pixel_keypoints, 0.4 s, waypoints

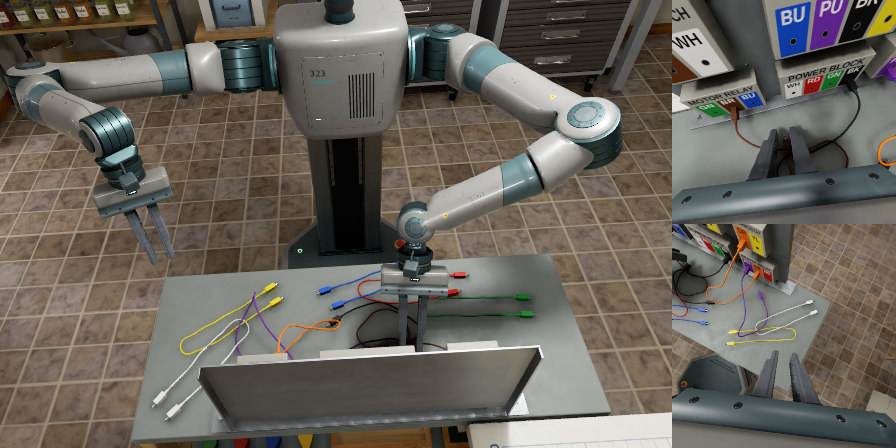R -344 58 986, 16 82 54, -93 32 -21, 22. L 153 246 1024, 0 96 27, -100 -2 9, 22. Base. Camera 1002, -5 -64 -77

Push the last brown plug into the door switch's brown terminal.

R303467500 L575604527562682526583684526 B500500500
